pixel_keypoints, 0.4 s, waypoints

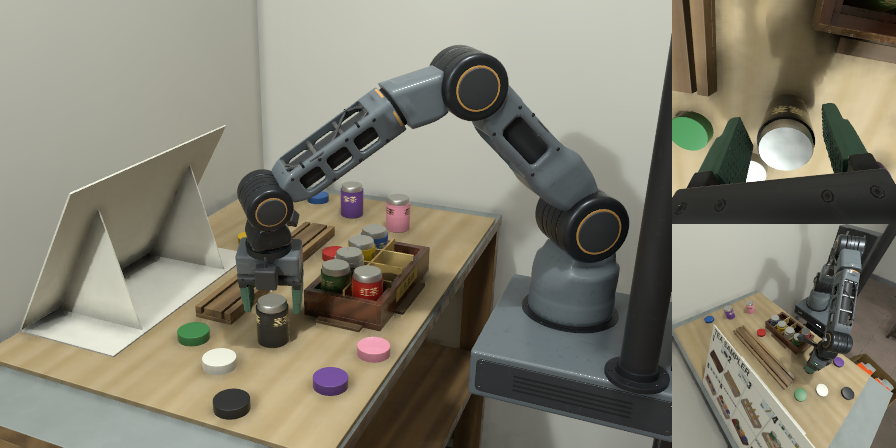R -100 121 1210, 2 83 56, 100 3 -8, 66. Base. Camera 1444, 0 -93 -38

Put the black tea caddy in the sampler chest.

R432522501412612501463615501 B500500500
